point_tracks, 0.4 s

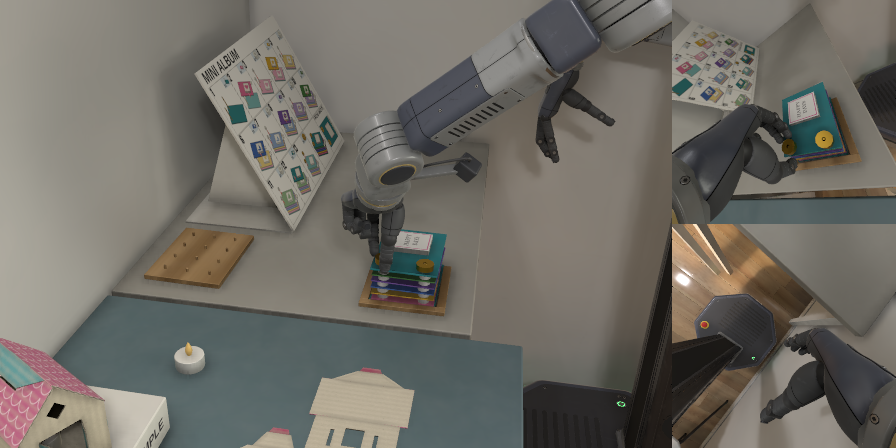R 463 -161 1438, 62 76 19, -76 53 38, 96, tips 15 -12 123, 21 106 124, 4 106 125, -13 107 122, -28 104 102. L 65 43 1057, 0 88 48, 8 48 -88, 30, tips 15 -24 124, 24 -69 125, 6 -70 125, -10 -40 66, -21 -39 60. Base. Camera 1401, 0 -89 -46
0: (543.5, 87.6, 1.415)
1: (607.1, 119.9, 1.417)
2: (553.1, 155.1, 1.460)
3: (0.015, -0.012, 0.123)
4: (0.021, 0.106, 0.124)
5: (0.004, 0.106, 0.125)
6: (-0.013, 0.107, 0.122)
7: (-0.028, 0.104, 0.102)
10: (384.5, 175.6, 0.999)
11: (384.3, 263.5, 1.034)
12: (379.5, 244.9, 1.079)
13: (0.015, -0.024, 0.124)
14: (0.024, -0.069, 0.125)
15: (0.006, -0.070, 0.125)
16: (-0.010, -0.040, 0.066)
17: (-0.021, -0.039, 0.060)
base: (0.000, 0.000, 0.000)

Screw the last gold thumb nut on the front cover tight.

0: (543.7, 87.6, 1.415)
1: (607.3, 120.0, 1.417)
2: (553.2, 155.0, 1.460)
10: (387.1, 174.7, 1.001)
11: (398.2, 258.9, 1.045)
12: (368.3, 247.5, 1.071)
13: (0.015, -0.025, 0.124)
17: (-0.022, -0.039, 0.059)
